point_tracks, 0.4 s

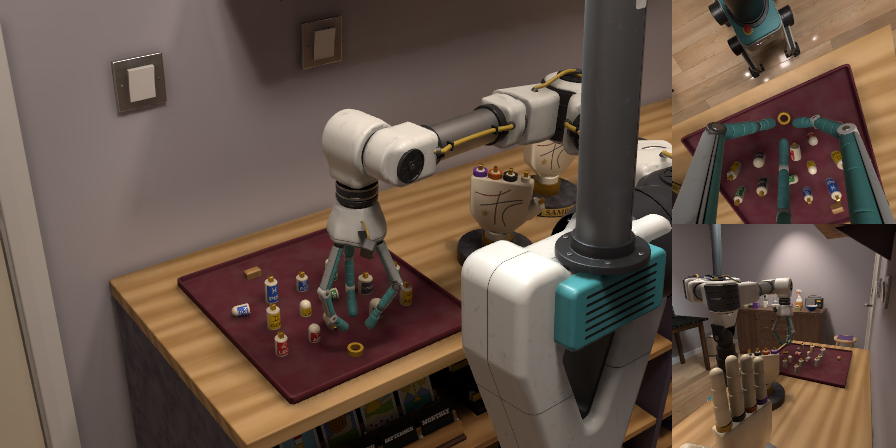R 30 142 1380, 0 87 49, -94 -17 30, 30, tips 0 -21 199, 19 11 199, -19 11 200. Base. Camera 873, -1 -87 -49
0: (355.4, 249.2, 1.321)
1: (370.6, 320.7, 1.373)
2: (338.9, 314.1, 1.388)
3: (0.000, -0.021, 0.199)
4: (0.019, 0.011, 0.199)
5: (-0.019, 0.011, 0.200)
base: (0.000, 0.000, 0.000)

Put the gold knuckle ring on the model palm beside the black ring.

0: (355.6, 266.6, 1.333)
1: (371.7, 337.1, 1.384)
2: (338.4, 329.9, 1.400)
3: (0.000, -0.023, 0.200)
4: (0.020, 0.012, 0.199)
5: (-0.020, 0.012, 0.200)
